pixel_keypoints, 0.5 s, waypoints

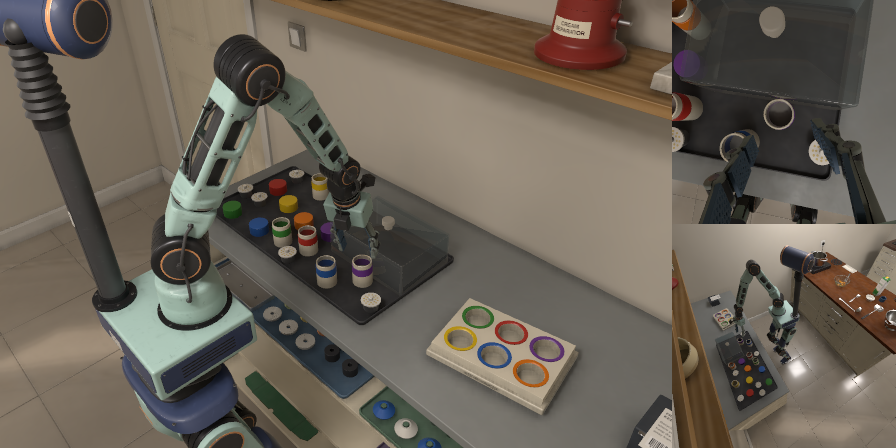R 54 55 1471, 16 62 77, 91 20 -36, 72. Base. Camera 1865, -5 -81 -59

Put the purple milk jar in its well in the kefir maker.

R513478522511516522536535513 B500500500
